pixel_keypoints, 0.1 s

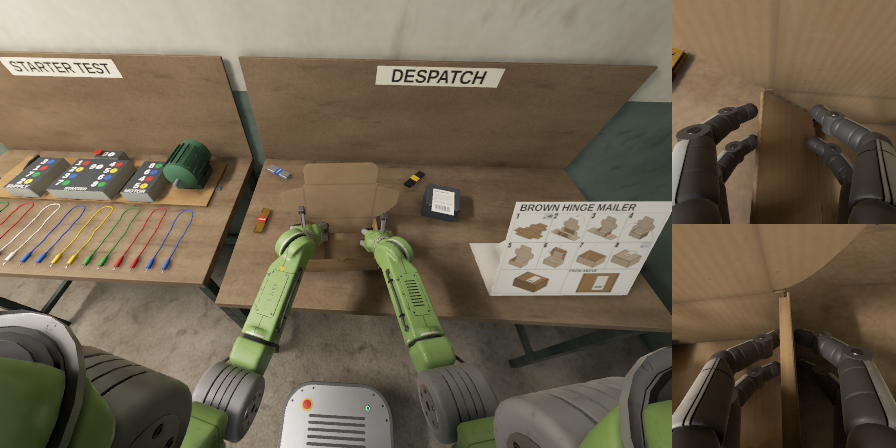R 126 37 876, -7 -16 98, 100 5 8, 5, tips 18 -5 145, 18 16 145, -18 19 145, -18 -10 143. L -82 21 849, 5 -14 99, 100 -7 -6, 52, tips 19 34 147, 18 -34 147, -18 -34 147, -18 34 147. Base. Camera 1556, 0 -61 -79

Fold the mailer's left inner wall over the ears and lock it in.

R544531507533516506538517506t500507497i499491497m499491497r500500500 L469519503486507502462509502t500500500i500500500m500501500r500500499 B500500500
